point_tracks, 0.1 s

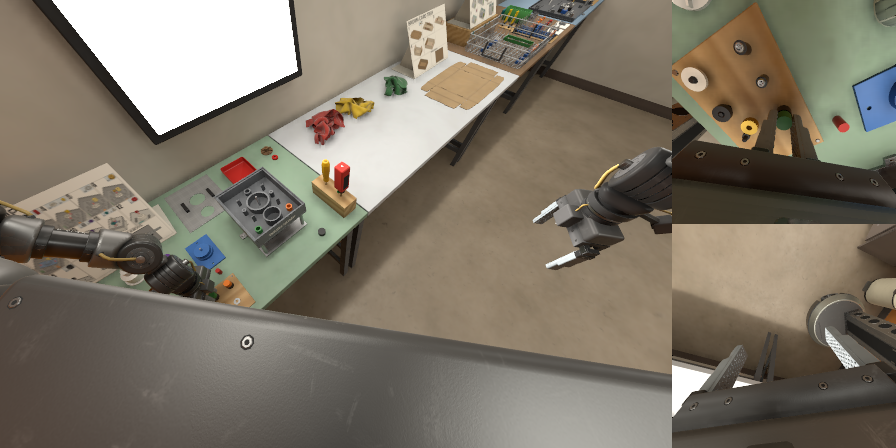R 489 40 518, 0 52 85, -21 84 -51, 110. L -400 228 719, 0 51 86, -7 -86 51, 20. Base. Camera 1591, 0 -52 -86
0: (598.7, 210.8, 0.415)
1: (539.3, 217.1, 0.551)
2: (554.7, 266.5, 0.485)
10: (189.4, 283.7, 0.616)
11: (211.7, 287.9, 0.729)
12: (209.1, 300.5, 0.709)
base: (0.000, 0.000, 0.000)

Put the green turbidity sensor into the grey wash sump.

10: (188.2, 282.8, 0.611)
11: (210.2, 290.2, 0.719)
12: (208.8, 296.7, 0.709)
